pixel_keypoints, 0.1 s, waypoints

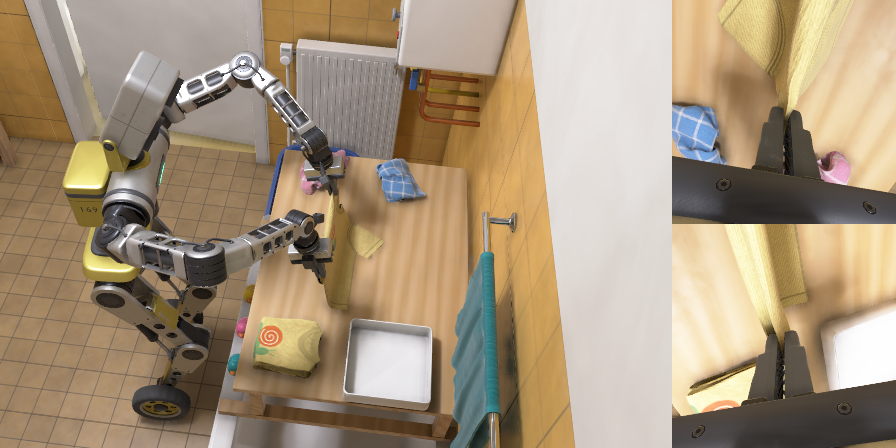R -42 132 1830, 24 63 73, 96 -7 -26, 4. L -8 -98 2014, 25 63 74, -96 8 26, 4. Base. Camera 2484, 4 -62 -78

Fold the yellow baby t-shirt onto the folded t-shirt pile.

R456539516475577510480576510 L471418514488457509492455509 B500500500
